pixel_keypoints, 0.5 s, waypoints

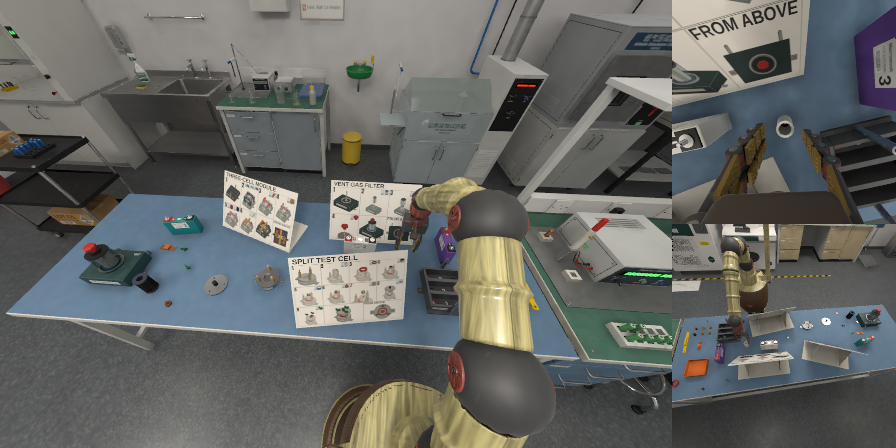R 308 98 987, 0 67 75, 96 20 -19, 58. Base. Camera 918, 0 -66 -75

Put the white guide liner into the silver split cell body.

R572519548558540544575546545 B500500500
